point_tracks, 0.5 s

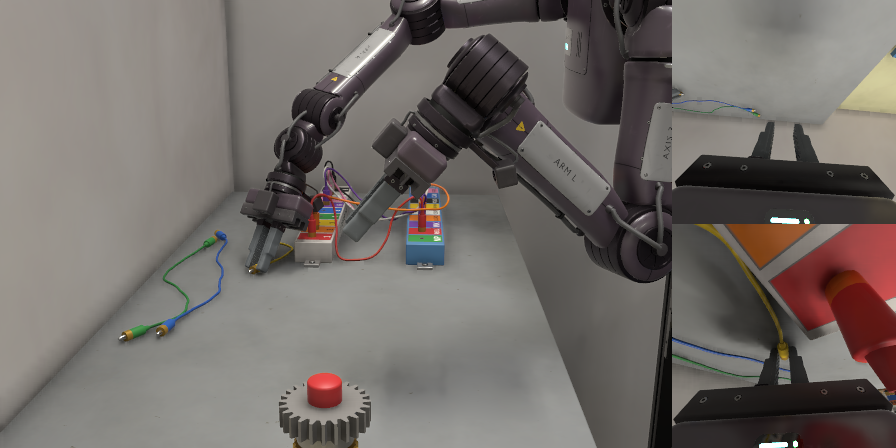R -130 65 1291, -31 92 -23, 83 15 -54, 13. L 24 -1 857, -63 73 27, -9 28 -96, 27. Base. Camera 437, -1 -96 -28
0: (280.6, 195.9, 1.318)
1: (249.1, 260.4, 1.300)
2: (264.6, 263.9, 1.282)
10: (428.9, 139.8, 0.824)
11: (355.3, 228.6, 0.834)
12: (357.9, 216.7, 0.879)
base: (0.000, 0.000, 0.000)

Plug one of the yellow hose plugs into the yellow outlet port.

0: (283.2, 172.4, 1.320)
1: (256.8, 237.9, 1.298)
2: (265.5, 238.9, 1.285)
10: (428.5, 140.0, 0.824)
11: (354.9, 228.9, 0.834)
12: (357.6, 217.0, 0.879)
